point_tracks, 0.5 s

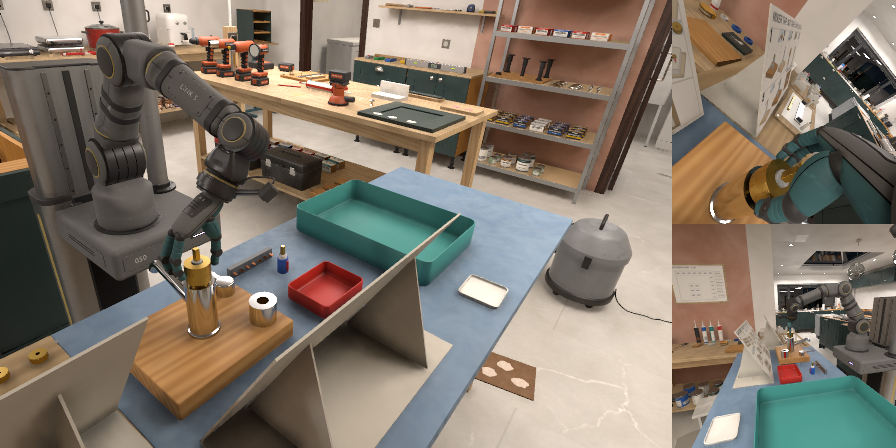R -221 66 669, -6 88 47, -72 29 -63, 46, tips 13 10 105, 20 69 106, 5 69 105. Base. Camera 560, 6 -88 -47
0: (187.7, 195.6, 0.613)
1: (214.8, 257.3, 0.690)
2: (175.9, 272.0, 0.649)
3: (0.013, 0.010, 0.105)
4: (0.020, 0.069, 0.106)
5: (0.005, 0.069, 0.105)
base: (0.000, 0.000, 0.000)

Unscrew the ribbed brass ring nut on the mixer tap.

0: (190.0, 196.3, 0.614)
1: (218.5, 264.0, 0.677)
2: (174.8, 265.5, 0.665)
3: (0.013, 0.009, 0.105)
4: (0.020, 0.068, 0.106)
